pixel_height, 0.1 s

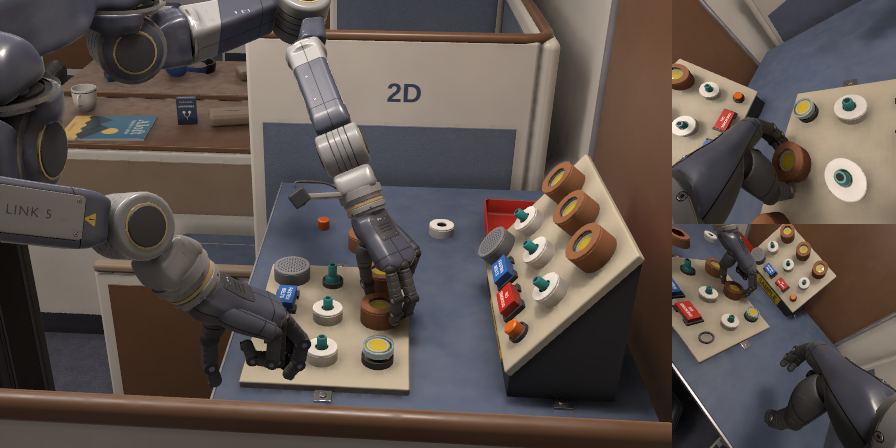R -94 568 746, 0 100 0, 96 0 27, 68, tips 15 5 124, 24 88 126, 6 88 126, -10 40 66, -22 39 59. L 69 659 1027, 0 100 0, -61 0 79, 51, tips 8 -15 124, 23 -83 126, 6 -79 125, -10 -43 56, -22 -42 51. Base. Camera 699, 0 46 89, 100 0 0

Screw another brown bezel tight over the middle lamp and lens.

R250369131500500500501t500500500i500500500m500501500r500500500l500500500 L379303042500500501508t503508500i500492500m500493500r500501502l500501502 B500500500
